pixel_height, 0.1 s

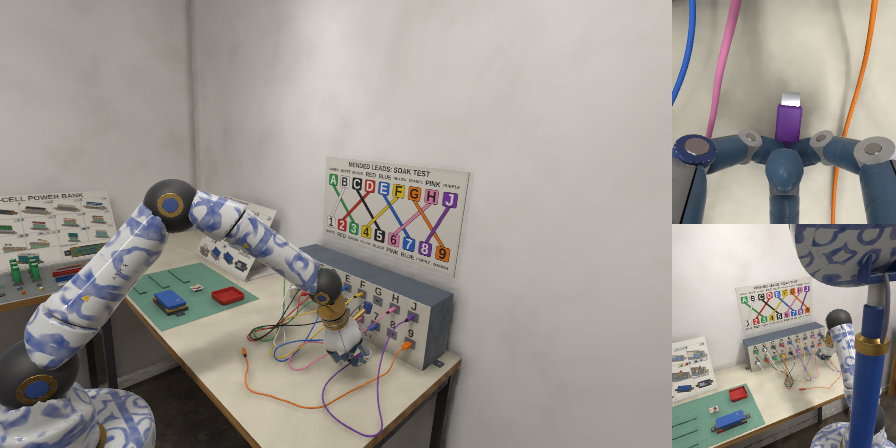R 67 527 741, 30 91 29, 19 24 -95, 9, tips 0 -7 133, 6 7 133, 19 -10 99. Base. Camera 561, 1 24 97, 100 -6 0

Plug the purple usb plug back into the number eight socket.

R359359038512487493491t500504497i495494496m500501498 B500500500
